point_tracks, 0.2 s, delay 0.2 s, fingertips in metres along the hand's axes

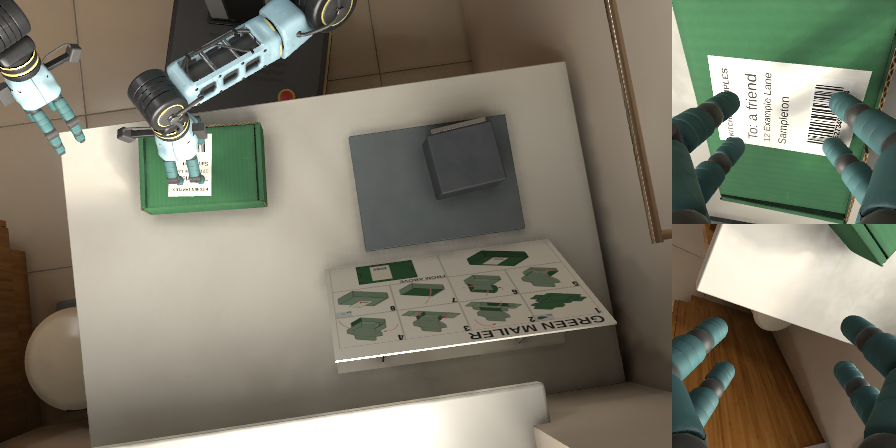R -465 -164 1191, 4 52 85, 64 64 -42, 75, tips 18 -45 131, 19 46 131, -19 46 131, -19 -46 131. L -258 -115 1264, 1 31 95, -6 -95 31, 59, tips 19 38 132, 19 -37 131, -19 -37 131, -19 37 131. Base. Camera 2134, 0 -12 -99
0: (24.9, 73.4, 1.088)
1: (41.1, 107.7, 1.211)
2: (68.4, 140.8, 1.171)
3 thumb: (0.018, -0.045, 0.131)
4 index: (0.019, 0.046, 0.131)
5 middle: (-0.019, 0.046, 0.131)
6 ring: (-0.019, -0.046, 0.131)
10: (172.7, 128.3, 1.150)
11: (188.4, 137.5, 1.276)
12: (188.4, 178.8, 1.251)
13 thumb: (0.019, 0.038, 0.132)
14 index: (0.019, -0.037, 0.131)
15 middle: (-0.019, -0.037, 0.131)
16 ring: (-0.019, 0.037, 0.131)
base: (0.000, 0.000, 0.000)

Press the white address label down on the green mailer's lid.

0: (24.6, 72.9, 1.088)
1: (40.8, 107.2, 1.210)
2: (68.1, 140.5, 1.170)
10: (210.3, 116.6, 1.120)
11: (226.2, 129.6, 1.246)
12: (219.6, 171.0, 1.220)
13 thumb: (0.019, 0.037, 0.131)
